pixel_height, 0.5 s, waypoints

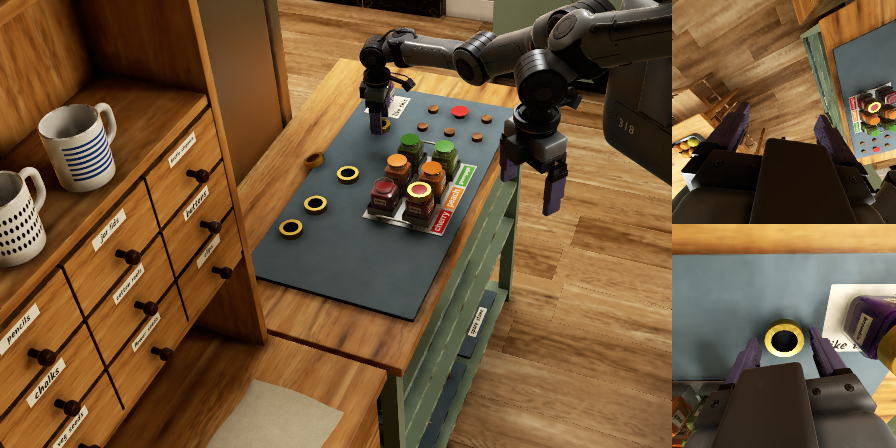R 11 1297 1823, 0 100 0, 25 0 97, 70. L 242 890 1033, 0 100 0, -51 0 86, 94. Base. Camera 1333, -6 67 74, 100 8 0

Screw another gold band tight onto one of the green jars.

R379123027500500500473 L529188443 B500500500
